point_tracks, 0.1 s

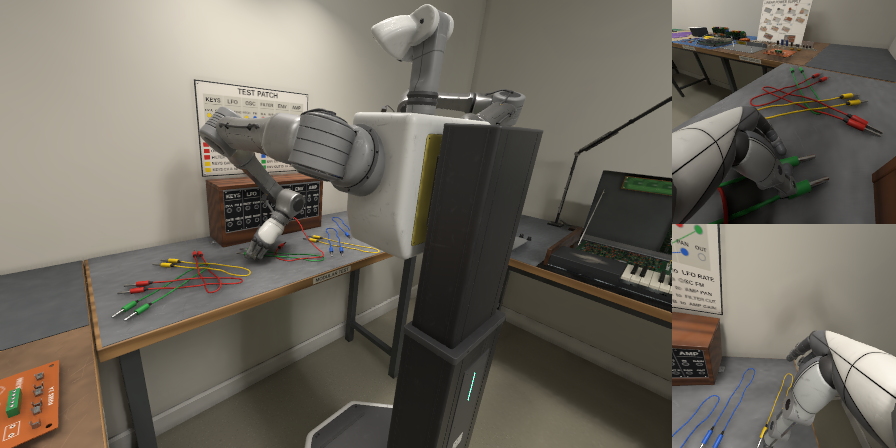R 166 -286 1248, -31 92 25, -22 -32 92, 73, tips 9 -10 133, 17 112 134, 7 47 80, -11 43 72. L -298 105 1028, -58 73 38, 9 -40 91, 6, tips 17 -35 122, 18 -66 124, 7 -47 80, -11 -43 71. Base. Camera 451, 6 -95 -32
0: (384.8, 125.7, 1.218)
1: (378.8, 155.7, 1.205)
2: (371.1, 153.3, 1.291)
3: (0.009, -0.010, 0.133)
4: (0.017, 0.112, 0.134)
5: (0.007, 0.047, 0.080)
6: (-0.011, 0.043, 0.072)
10: (265.4, 228.5, 0.983)
11: (249.7, 251.8, 1.040)
12: (247.1, 255.5, 1.017)
13: (0.017, -0.035, 0.122)
14: (0.018, -0.066, 0.124)
15: (0.007, -0.047, 0.080)
16: (-0.011, -0.043, 0.071)
base: (0.000, 0.000, 0.000)

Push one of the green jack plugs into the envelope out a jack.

0: (384.7, 125.7, 1.218)
1: (378.7, 155.7, 1.204)
2: (371.1, 153.2, 1.291)
10: (265.4, 228.8, 0.986)
11: (248.5, 253.7, 1.033)
12: (246.3, 256.9, 1.010)
14: (0.019, -0.065, 0.124)
